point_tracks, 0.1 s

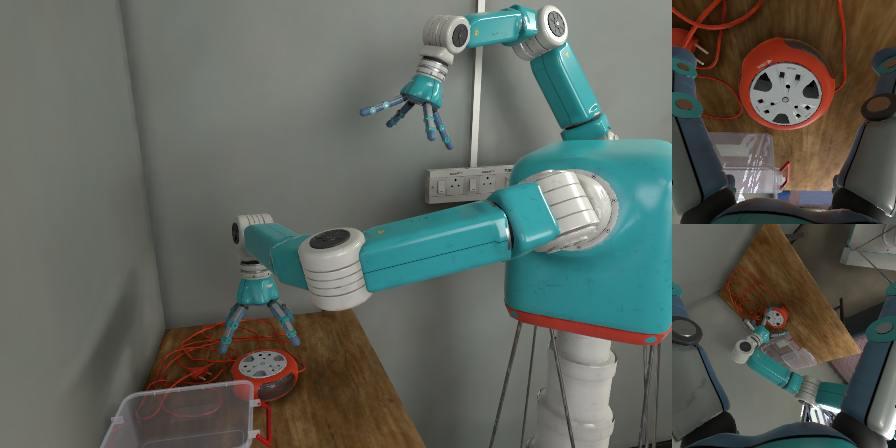R 141 -174 902, -34 91 22, 26 31 -91, 126, tips 0 -105 99, 104 0 100, 0 104 100, -104 0 100. L -151 227 875, 4 99 11, 58 -11 81, 126, tips 0 92 110, 93 0 110, 0 -93 110, -93 0 110. Camera 1293, -3 -97 -25
0: (426.6, 80.3, 0.876)
1: (390.6, 133.4, 0.969)
2: (419.4, 143.1, 0.835)
3: (0.000, -0.105, 0.099)
4: (0.104, 0.000, 0.100)
5: (0.000, 0.104, 0.100)
6: (-0.104, 0.000, 0.100)
10: (255.3, 278.1, 0.861)
11: (283.6, 326.0, 0.934)
12: (230.8, 350.0, 0.816)
13: (0.000, 0.092, 0.110)
14: (0.093, 0.000, 0.110)
15: (0.000, -0.093, 0.110)
16: (-0.093, 0.000, 0.110)

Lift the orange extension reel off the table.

0: (426.7, 80.3, 0.876)
1: (390.7, 133.4, 0.969)
2: (419.5, 143.1, 0.835)
4: (0.105, 0.000, 0.099)
5: (0.000, 0.105, 0.099)
6: (-0.105, 0.000, 0.099)
10: (255.8, 280.3, 0.862)
11: (284.0, 328.0, 0.935)
12: (231.3, 352.2, 0.817)
14: (0.092, 0.000, 0.110)
15: (0.000, -0.092, 0.110)
16: (-0.092, 0.000, 0.110)
